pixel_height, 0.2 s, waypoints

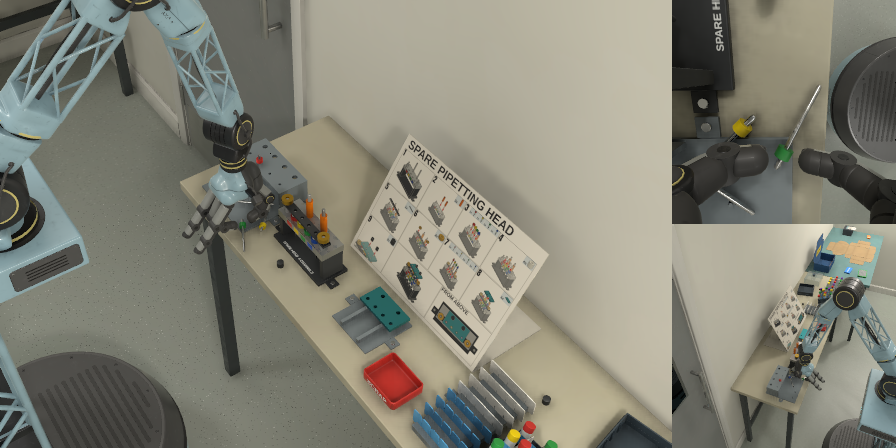R -211 1489 1417, 4 100 -6, -85 0 -53, 25, tips 0 -26 158, 30 123 159, 0 23 159, -30 123 158. Base. Camera 1509, 0 72 69, 100 0 0

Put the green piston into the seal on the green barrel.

R242225011500500500491t500502499i500501499m500496499r500500499 B500500500
